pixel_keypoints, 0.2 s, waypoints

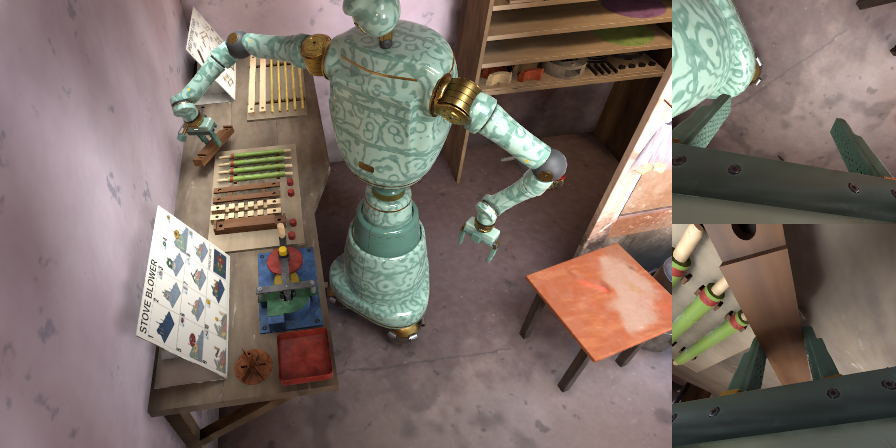R -472 -311 1883, 31 51 81, -92 -6 39, 40. L 505 92 1776, -3 70 72, 76 48 -44, 110. Base. Camera 2020, -4 -68 -73

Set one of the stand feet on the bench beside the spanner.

R362339518381368524369368518 L645502500 B500500500
